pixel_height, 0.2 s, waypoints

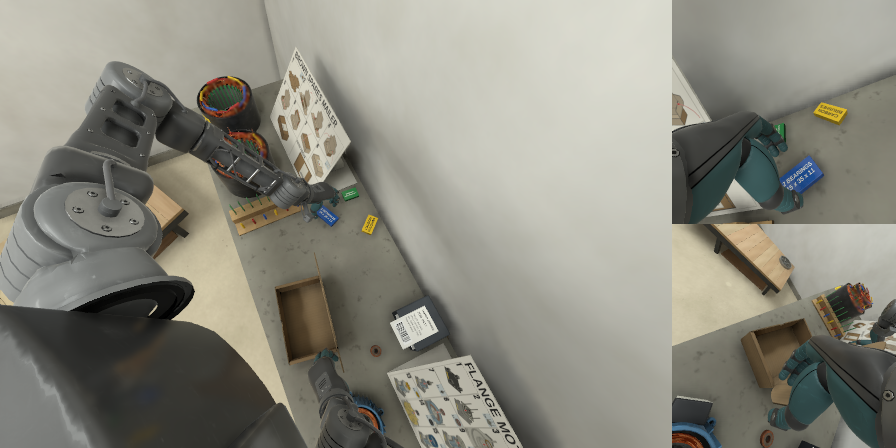R -1 760 -93, 34 94 -1, -64 24 73, 42, tips 15 18 124, 21 75 125, 4 75 125, -12 76 121. L -37 849 383, 0 100 -9, -76 -6 -65, 60, tips 15 -10 125, 21 -84 125, 5 -85 125, -12 -85 121. Base. Head 55 69. Camera 930, 0 93 36, 100 0 0

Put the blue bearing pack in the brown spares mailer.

R334376170t500500500i500500500m500500500r500500500 L327210066503486494501t500500500i500500500m500500500r500500500 B500500500
